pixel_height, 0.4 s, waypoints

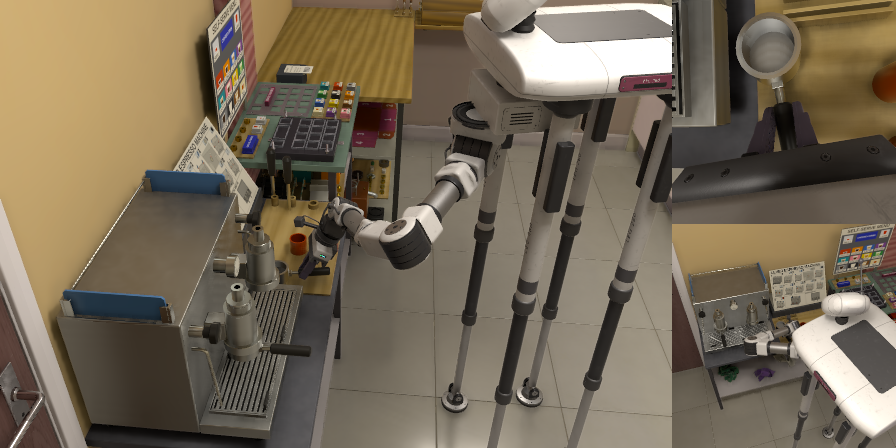R -94 1164 1433, -49 87 -4, -6 1 100, 23. Base. Camera 1211, 0 57 82, 100 0 0

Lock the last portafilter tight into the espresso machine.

R309269107499538496477 B500500500
